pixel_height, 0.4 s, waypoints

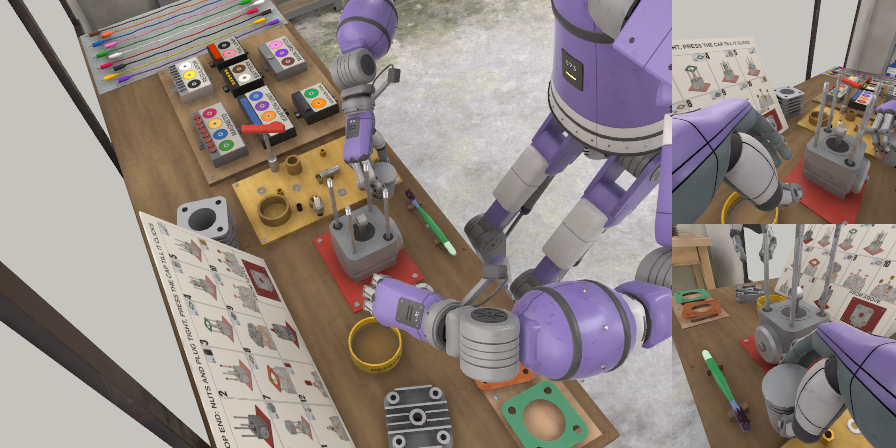R 7 830 720, 44 85 -28, -46 -6 -88, 36, tips 3 25 121, 26 76 125, 7 76 125, -10 43 56. L 18 738 417, 2 78 62, 97 14 -21, 28, tips 15 -25 125, 21 -69 125, 4 -68 125, -13 -69 122. Base. Camera 891, -9 80 59, 99 11 0

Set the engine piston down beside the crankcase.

R387186045496501487485t508525494i497483496m499484494r500500500 L400286153500500500501t500500500i500501500m500500500 B500500500
